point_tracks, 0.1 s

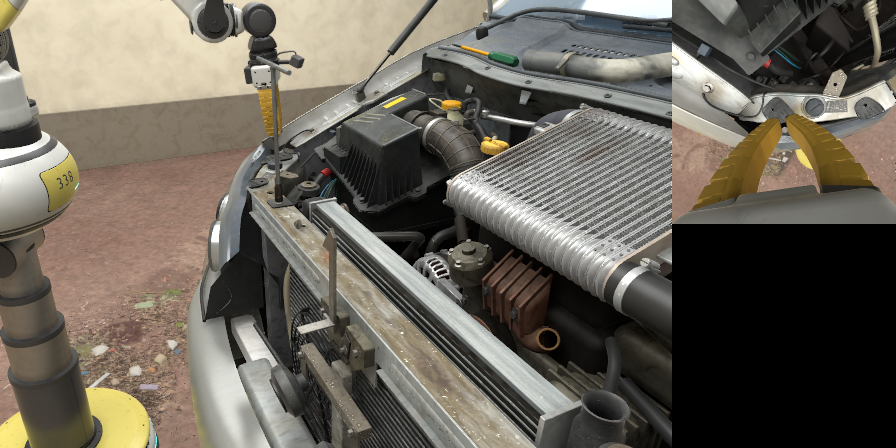R -145 -218 1365, 10 89 44, -6 45 -89, 7. Camera 1480, 0 -90 -43
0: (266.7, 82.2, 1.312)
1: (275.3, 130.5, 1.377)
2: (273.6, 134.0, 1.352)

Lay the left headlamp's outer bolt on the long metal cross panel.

0: (246.0, 75.5, 1.265)
1: (260.2, 125.2, 1.329)
2: (258.0, 128.7, 1.306)
